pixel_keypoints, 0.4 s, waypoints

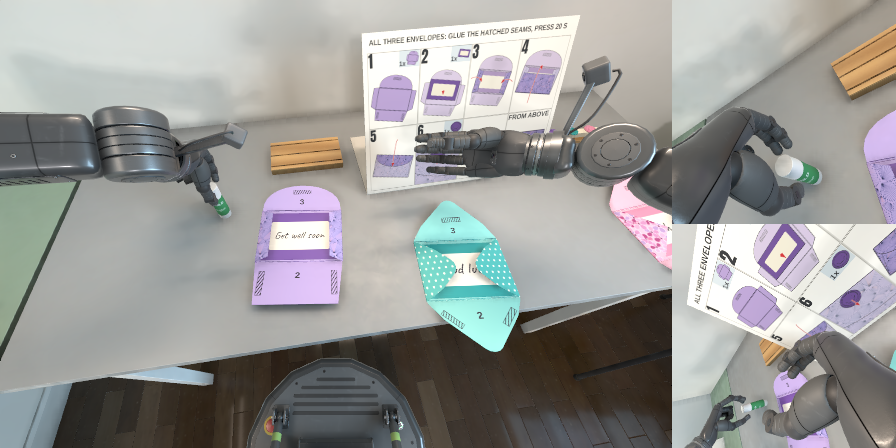R 151 -131 445, -100 0 0, 0 -30 95, 48, tips 15 15 125, 21 78 126, 4 78 126, -16 136 106, -36 119 90. L -237 -68 525, 0 54 84, 32 80 -51, 42, tips 15 -19 124, 23 -75 125, 7 -75 125, -10 -40 66, -21 -39 60. Base. Head 0 49. Camera 495, 0 -53 -85

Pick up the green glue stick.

R665378498599378504586377494t500501500i500500500m500500500r500500500l500500500 L346373505377464507375431501t500500500i500499500m500500500r500500500l500500499 B500500500
